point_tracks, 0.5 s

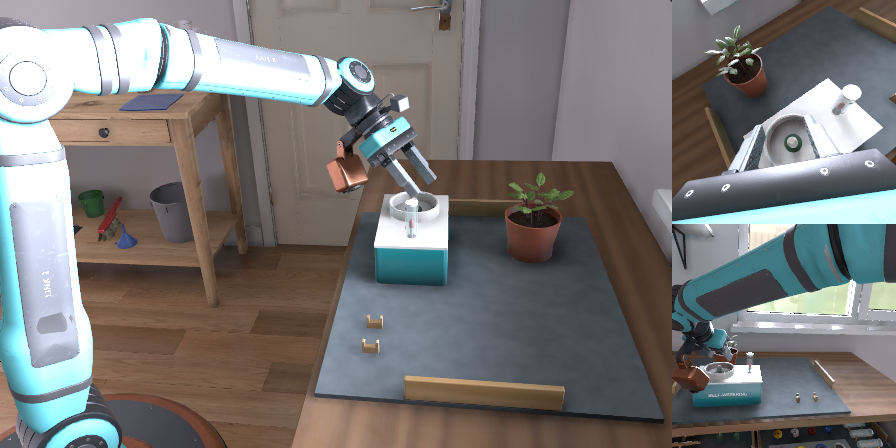R 155 -75 1135, 61 79 0, -55 42 -72, 55. Camera 633, -6 -88 -48
0: (379.6, 130.2, 1.135)
1: (428.9, 174.5, 1.162)
2: (410.2, 189.9, 1.108)

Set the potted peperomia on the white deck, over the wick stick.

0: (447.3, 101.7, 1.063)
1: (476.9, 152.4, 1.141)
2: (468.4, 174.4, 1.060)
